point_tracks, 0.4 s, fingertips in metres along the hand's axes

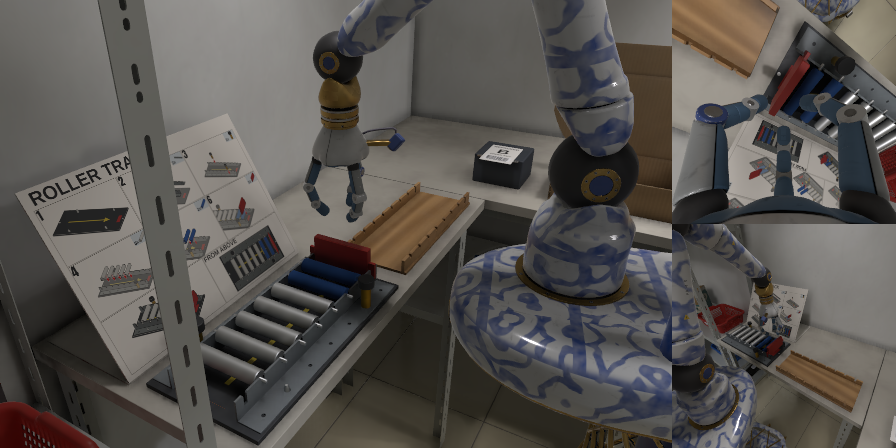R 11 -29 949, 3 87 50, -50 45 -74, 43, tips 0 -30 146, 25 15 147, -25 14 147. Base. Camera 562, -2 -89 -46
0: (339.4, 139.7, 0.889)
1: (350.0, 198.3, 0.972)
2: (332.0, 213.9, 0.925)
3 thumb: (0.000, -0.030, 0.146)
4 index: (0.025, 0.015, 0.147)
5 middle: (-0.025, 0.014, 0.147)
base: (0.000, 0.000, 0.000)

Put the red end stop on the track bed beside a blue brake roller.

0: (351.2, 96.4, 0.916)
1: (360.7, 157.1, 0.999)
2: (343.9, 170.0, 0.953)
3 thumb: (0.000, -0.029, 0.146)
